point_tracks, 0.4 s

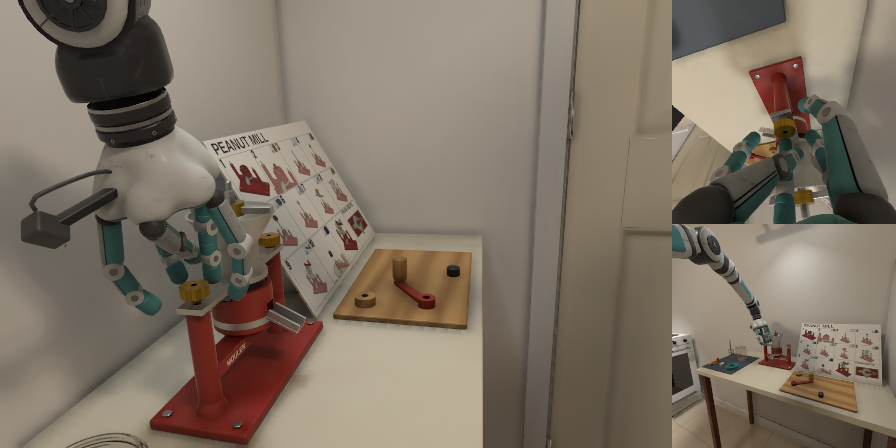R -137 53 455, 12 84 53, -11 -52 85, 43, tips 0 26 130, 40 -13 153, 23 31 156, -12 20 156, -39 -13 153. Base. Camera 320, -6 -96 -27
0: (151.1, 165.1, 0.392)
1: (187.3, 300.1, 0.429)
2: (196.6, 259.6, 0.482)
3: (0.000, 0.026, 0.130)
4: (0.040, -0.013, 0.153)
5: (0.023, 0.031, 0.156)
6: (-0.012, 0.020, 0.156)
7: (-0.039, -0.013, 0.153)
base: (0.000, 0.000, 0.000)

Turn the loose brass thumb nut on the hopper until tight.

0: (151.2, 168.6, 0.381)
1: (199.2, 309.0, 0.411)
2: (191.1, 267.7, 0.470)
4: (0.039, -0.013, 0.148)
5: (0.030, 0.041, 0.154)
6: (-0.012, 0.022, 0.155)
7: (-0.049, -0.015, 0.148)
